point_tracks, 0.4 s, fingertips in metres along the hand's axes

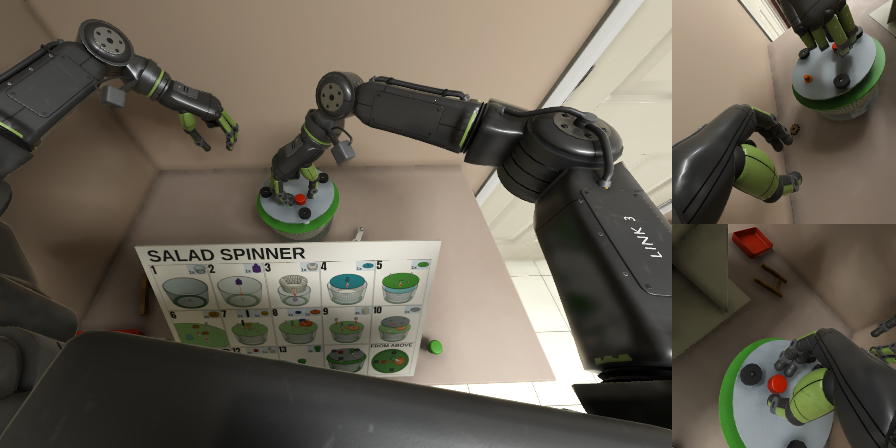R -79 -61 535, 6 56 83, -98 19 -5, 29, tips 14 25 124, 24 69 125, 6 69 125, -10 41 64, -22 40 58. L -276 -185 574, 0 55 83, -98 18 -12, 34, tips 15 -22 124, 24 -72 125, 6 -72 125, -10 -40 66, -22 -39 60. Base. Head 9 56. Camera 561, 0 -56 -83
0: (286.2, 150.7, 0.436)
1: (309.9, 192.9, 0.537)
2: (287.4, 197.1, 0.534)
3 thumb: (0.014, 0.025, 0.124)
4 index: (0.024, 0.069, 0.125)
5 middle: (0.006, 0.069, 0.125)
6 ring: (-0.010, 0.041, 0.064)
7 little: (-0.022, 0.040, 0.058)
10: (191.5, 92.1, 0.474)
11: (204.2, 145.0, 0.571)
12: (228.4, 141.8, 0.577)
13 thumb: (0.015, -0.022, 0.124)
14 index: (0.024, -0.072, 0.125)
15 middle: (0.006, -0.072, 0.125)
16 ring: (-0.010, -0.040, 0.066)
17 little: (-0.022, -0.039, 0.060)
base: (0.000, 0.000, 0.000)
head: (0.150, 0.978)

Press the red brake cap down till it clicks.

0: (279.8, 145.8, 0.425)
1: (302.9, 190.4, 0.526)
2: (279.7, 193.9, 0.522)
6 ring: (-0.010, 0.040, 0.065)
7 little: (-0.021, 0.039, 0.059)
13 thumb: (0.015, -0.022, 0.125)
17 little: (-0.021, -0.039, 0.060)
